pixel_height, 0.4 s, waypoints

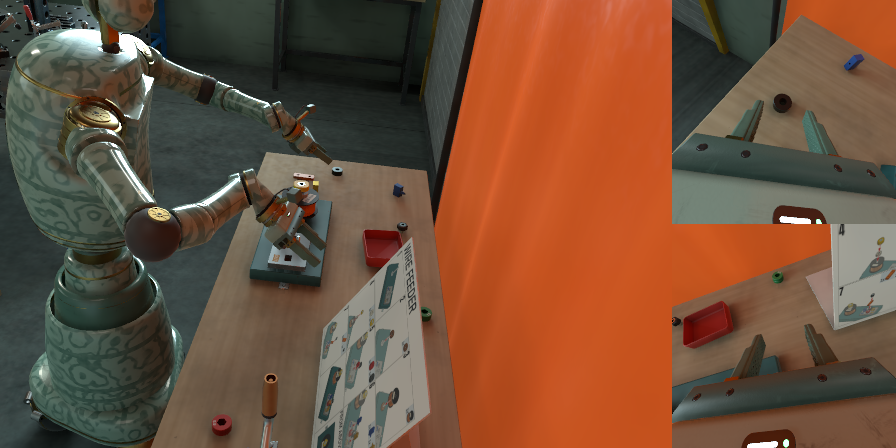R 31 761 1062, 78 61 -15, -19 0 -98, 56. L 43 819 1664, 74 63 21, 28 -1 -96, 56. Base. Camera 886, 5 54 84, 100 -9 0

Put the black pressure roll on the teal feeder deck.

R317253124500495496500 L337167021500499500500 B500500500
